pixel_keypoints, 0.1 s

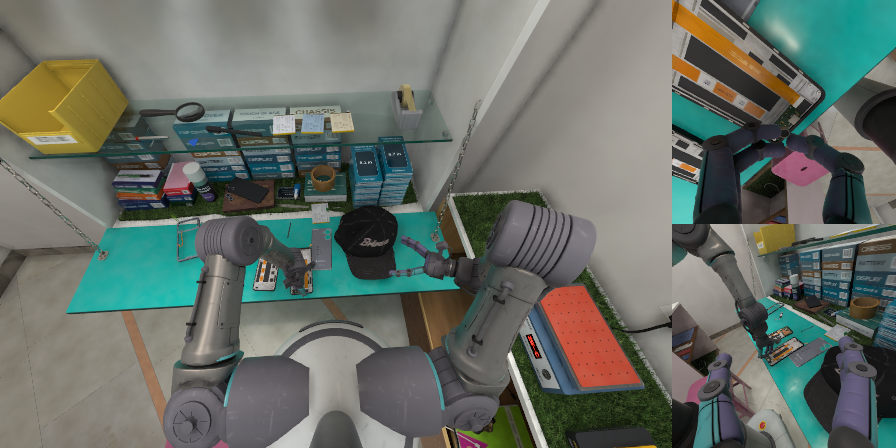R 146 73 558, -89 -19 41, 42 -69 59, 83, tips 0 -50 96, 8 49 97, -8 49 97. L -117 200 760, -4 59 81, 62 65 -44, 2, tips 0 7 84, 8 -8 85, -8 -3 84. Camera 1528, 0 -52 -86

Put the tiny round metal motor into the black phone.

R619567500 L449569503456596505453592499t500499498i500502499m500500500
